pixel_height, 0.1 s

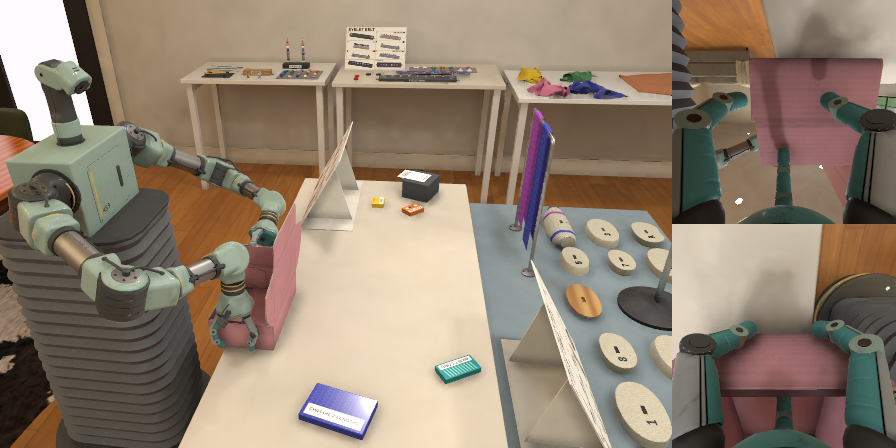R -270 923 1062, -1 100 -6, -77 3 63, 70, tips 0 -43 146, 37 22 146, -37 22 146. L -256 865 1335, -14 34 -93, 88 47 4, 93, tips 0 54 146, 47 -27 146, -48 -29 146. Base. Camera 942, -1 48 87, 100 2 0

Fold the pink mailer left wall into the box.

R238341009497500501519t500501500i500500500m474511500 L254265076519500497499t500500500i500500500m500500500 B500500500
